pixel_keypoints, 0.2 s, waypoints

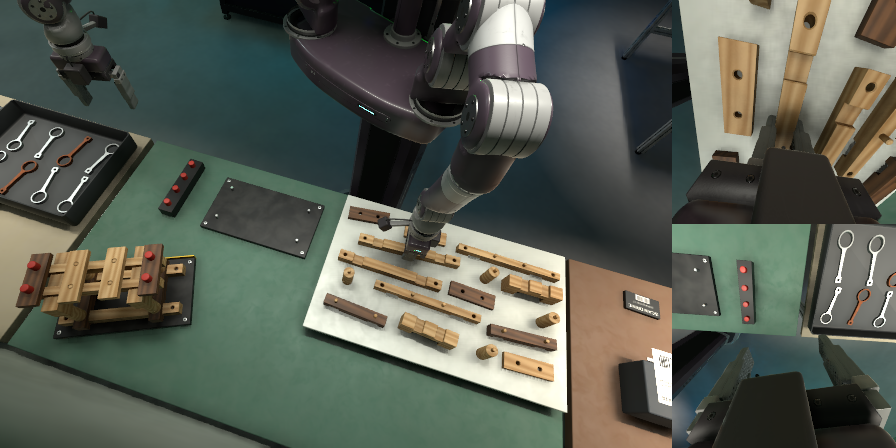R -520 -285 798, -5 47 88, -100 -6 -3, 94. L 187 69 891, -6 47 88, -25 85 -47, 24. Base. Camera 819, 5 -47 -88

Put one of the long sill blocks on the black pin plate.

R243243500 L582503489568545492571527489 B500500500
